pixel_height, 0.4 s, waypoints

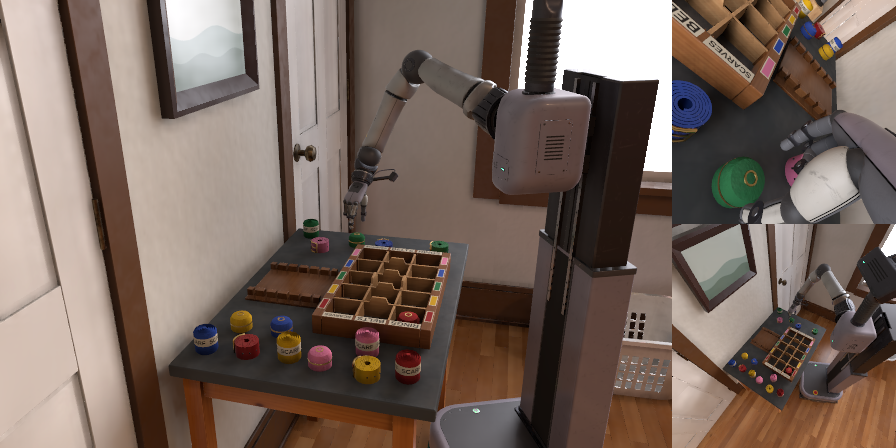R 51 604 1582, 0 100 0, -52 0 -85, 40, tips 12 3 105, 13 76 106, 5 37 62, -9 34 55. Base. Camera 679, -1 36 93, 100 2 0

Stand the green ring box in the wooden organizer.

R356236025500500500501t500499500i500501500m500500500r500500499 B500500500
